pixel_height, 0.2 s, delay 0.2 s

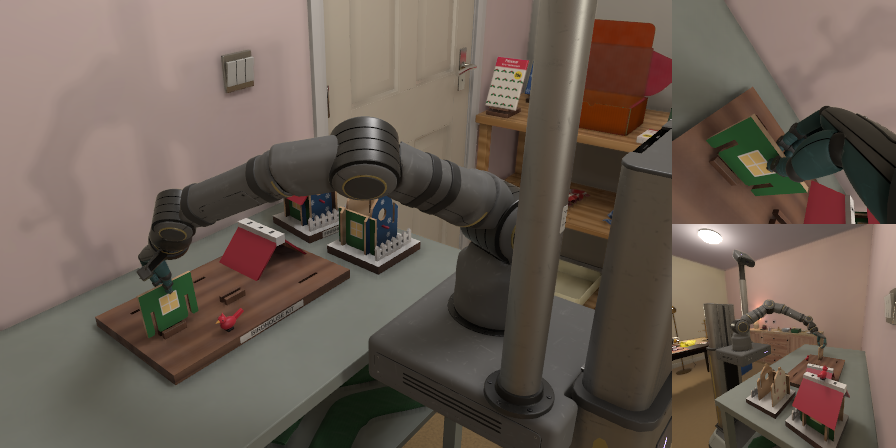R -318 572 923, 11 98 17, -75 -3 66, 1, tips 13 34 105, 18 47 105, 4 47 104. Base. Camera 688, -1 45 90, 100 3 0

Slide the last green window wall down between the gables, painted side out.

R195253154499474499499t500514494i500493497m500492496 B500500500
